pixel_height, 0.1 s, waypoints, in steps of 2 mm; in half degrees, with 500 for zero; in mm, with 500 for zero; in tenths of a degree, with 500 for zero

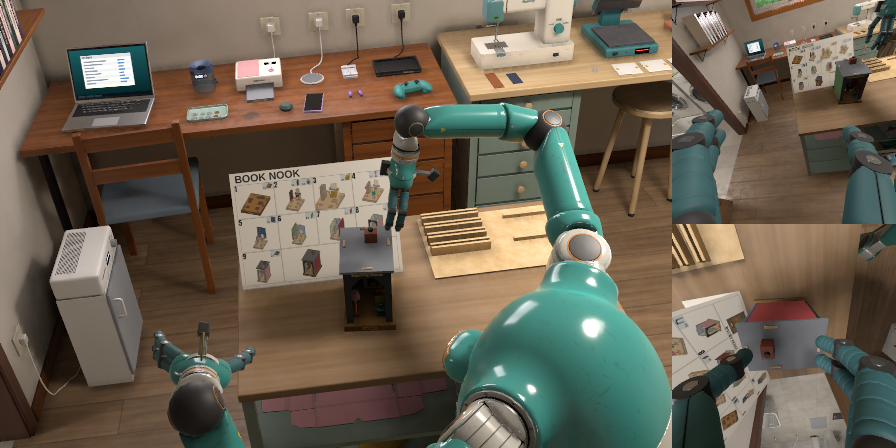R 59 1008 1397, -19 98 -1, -2 -2 -100, 69, tips 0 -44 145, 12 42 147, -12 42 147. L -277 881 875, -16 42 89, 96 26 4, 126, tips 0 75 145, 12 -74 147, -12 -74 147. Base. Camera 2152, -4 59 80, 100 7 0

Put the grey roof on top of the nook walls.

R393212574501500500501t500500500i500500500m500500500 L203347635 B500500500
